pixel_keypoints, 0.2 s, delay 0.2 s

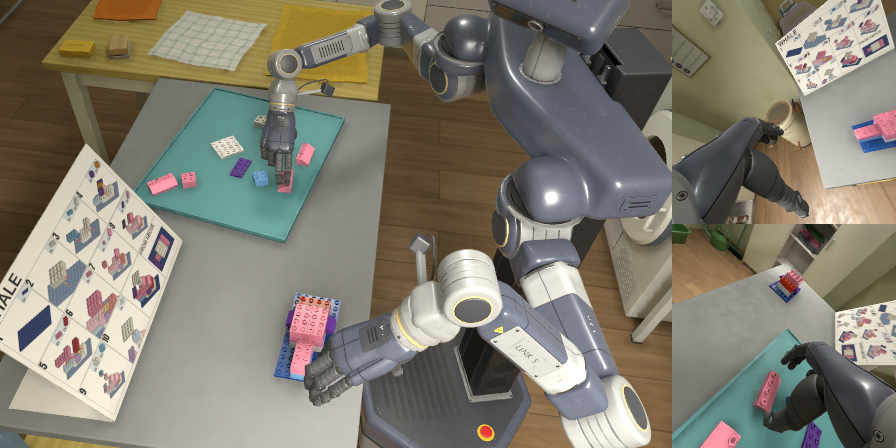R -118 -135 1422, -5 67 74, -6 74 -67, 76, tips 15 1 124, 23 92 125, 6 92 125, -10 40 66, -21 39 59. L 27 207 830, -5 67 74, 99 -7 12, 96, tips 15 12 123, 21 -106 124, 4 -106 125, -13 -107 122, -28 -104 102. Base. Camera 1034, 5 -67 -74

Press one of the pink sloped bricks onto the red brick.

R450368514453404514448448511t500500500i500500500r500500500l500500500 L525652500559715500477728500 B500500500
